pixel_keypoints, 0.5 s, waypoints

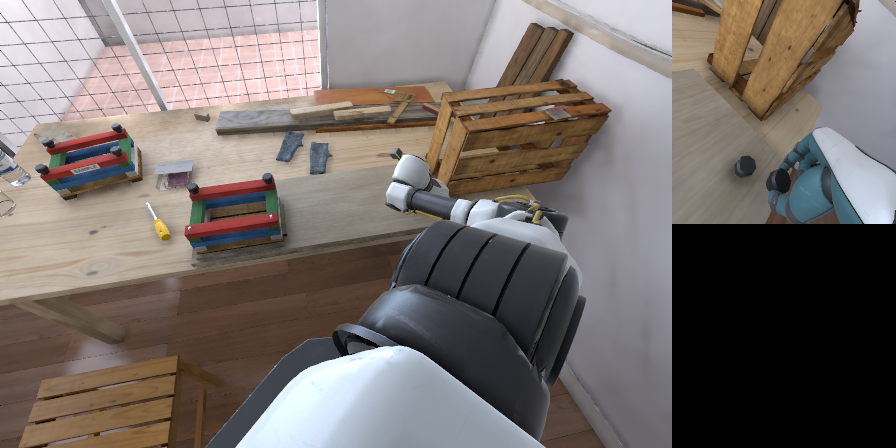R 277 -57 912, 1 58 81, 92 -31 21, 13, tips 15 27 124, 15 66 125, 7 44 68, -10 40 60, -21 40 54. Base. Head -51 54. Camera 793, 0 -59 -81

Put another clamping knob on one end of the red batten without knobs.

R573412479563459480567453483t501514496i503485496m500501495r500501496l500501497 B500500500
